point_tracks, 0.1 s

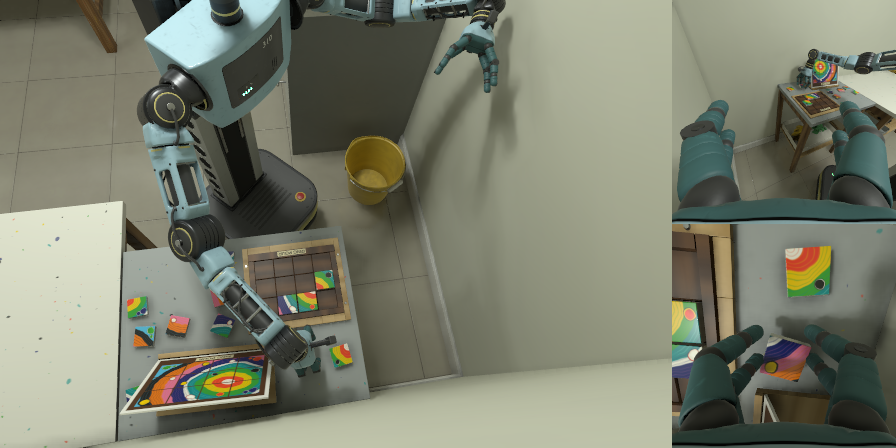R -71 323 1070, 14 32 94, 24 91 -35, 42, tips 19 -29 131, 19 29 131, -19 33 132, -19 -32 132. L 321 -367 1039, -32 94 -14, -94 -33 -3, 112, tips 19 66 131, 19 -66 131, -19 -66 131, -19 66 131. Base. Camera 1939, 6 -37 -93
0: (296.1, 348.0, 0.958)
1: (304.4, 337.9, 1.081)
2: (309.6, 362.3, 1.060)
3: (0.019, -0.029, 0.131)
4: (0.019, 0.029, 0.131)
5: (-0.019, 0.033, 0.132)
6: (-0.019, -0.032, 0.132)
10: (478.5, 31.8, 1.056)
11: (440.1, 65.0, 1.037)
12: (489.8, 83.3, 1.041)
13: (0.019, 0.066, 0.131)
14: (0.019, -0.066, 0.131)
15: (-0.019, -0.066, 0.131)
16: (-0.019, 0.066, 0.131)
base: (0.000, 0.000, 0.000)

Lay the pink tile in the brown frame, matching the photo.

0: (290.9, 323.8, 0.956)
1: (303.2, 318.8, 1.077)
2: (301.6, 343.7, 1.054)
4: (0.019, 0.029, 0.130)
5: (-0.019, 0.022, 0.131)
6: (-0.019, -0.021, 0.130)
10: (478.2, 31.5, 1.056)
11: (439.8, 64.8, 1.037)
12: (489.6, 83.0, 1.041)
